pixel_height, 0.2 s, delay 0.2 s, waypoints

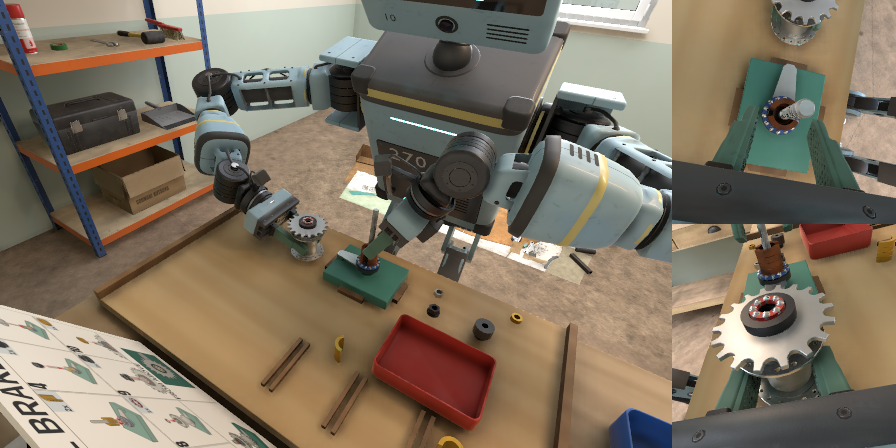R -24 449 555, 81 33 -49, -51 0 -86, 40. L 98 384 482, -41 87 26, 53 -1 85, 46. Base. Camera 495, 4 59 81, 100 -6 0

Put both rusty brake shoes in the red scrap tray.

R309243042501500501490 L371249089500500500500 B500500500
